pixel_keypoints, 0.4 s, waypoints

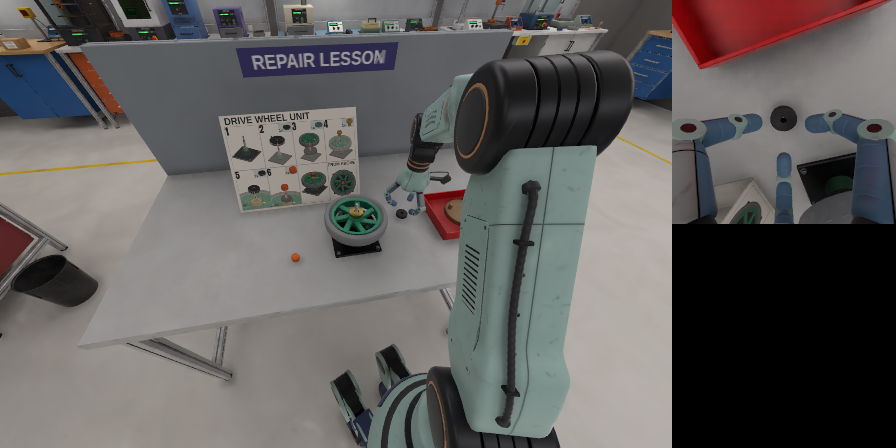R 223 -59 728, 0 66 75, -61 59 -53, 52, tips 0 -35 137, 29 17 135, -29 17 135. Base. Camera 556, 0 -66 -75

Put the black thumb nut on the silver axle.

R577427502571465499562480506t500501499i500500499m500500499 B500500500
